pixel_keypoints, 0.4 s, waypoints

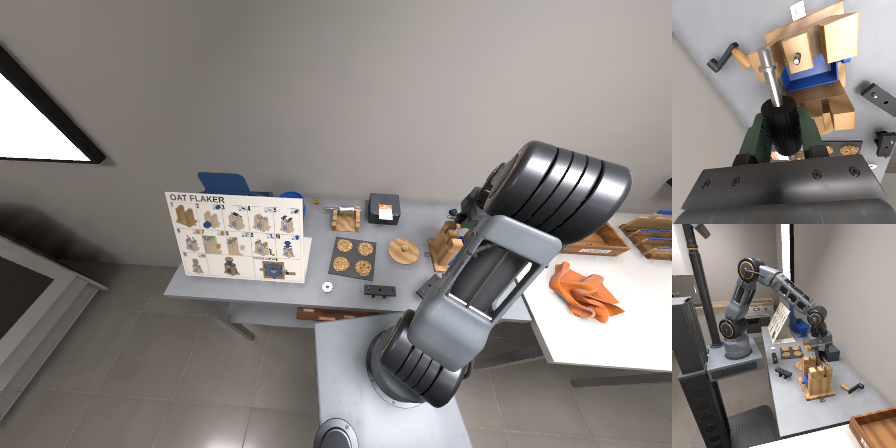R 420 -15 714, 2 48 88, -21 86 -46, 34. Base. Head -7 52. Camera 738, 0 -62 -79

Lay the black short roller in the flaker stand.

R659466491634493482636501504 B500500500
